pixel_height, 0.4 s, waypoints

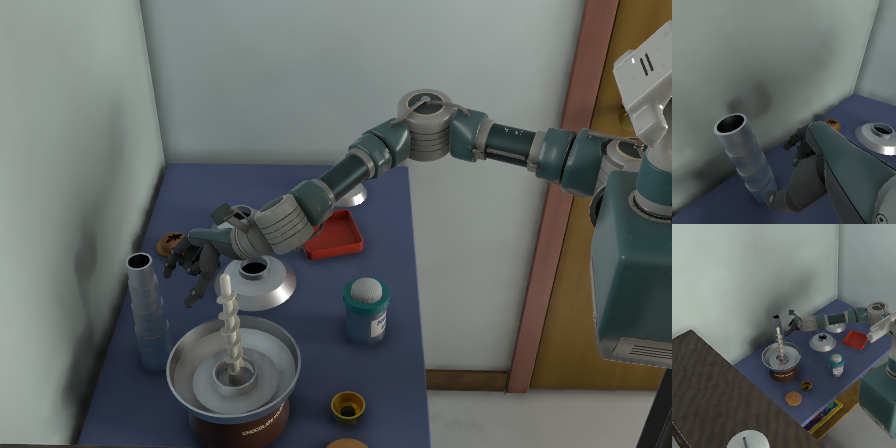R -254 907 969, -56 74 -37, -56 -1 83, 43, tips 15 7 125, 15 86 125, 6 44 74, -10 40 66, -22 39 59. Base. Camera 1051, 0 63 78, 100 0 0

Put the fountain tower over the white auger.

R150305125500500500499t500500500m500500499r500500500l500500500 B500500500
